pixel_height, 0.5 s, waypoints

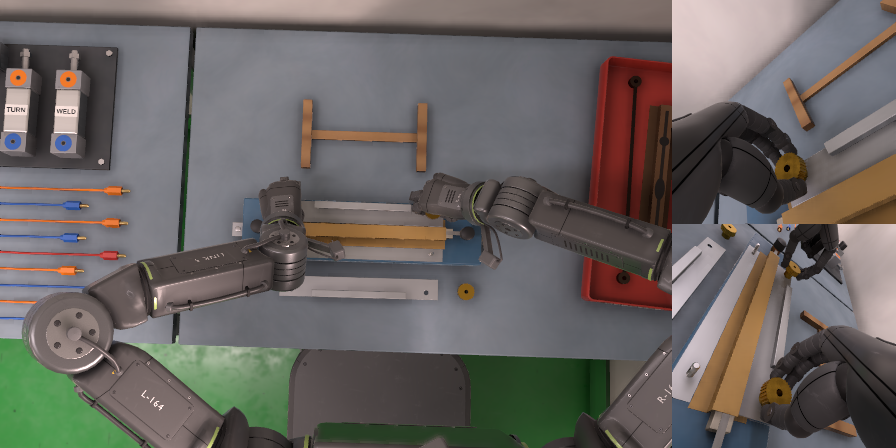R 155 1171 150, 1 100 0, -95 1 33, 20, tips 13 23 104, 20 55 105, 5 55 105, -8 34 50, -18 33 45. L -74 1171 157, 0 100 -1, 10 -1 -100, 20, tips 13 -24 104, 20 -56 105, 4 -56 105, -9 -34 50, -18 -34 45. Base. Camera 1240, 0 99 11, 100 0 0

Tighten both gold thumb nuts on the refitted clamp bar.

R432209070500571501486t501509498i499496499m500498499r500501498l500501498 L291205070501571499486t501482494i499510497m501509497r500499498l500499498 B500500500
